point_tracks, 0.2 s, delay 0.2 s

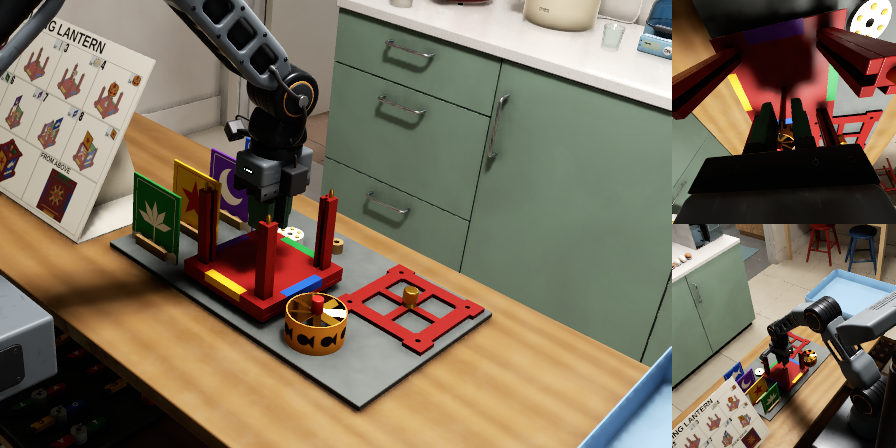R -94 -7 1139, -13 88 46, 65 -27 71, 20. Base. Camera 661, 10 -87 -47
0: (276.1, 138.0, 1.083)
1: (257.0, 222.1, 1.124)
2: (277.5, 214.3, 1.153)
base: (0.000, 0.000, 0.000)

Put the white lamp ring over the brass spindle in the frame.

0: (282.5, 94.1, 1.066)
1: (256.0, 185.6, 1.092)
2: (290.4, 170.0, 1.150)
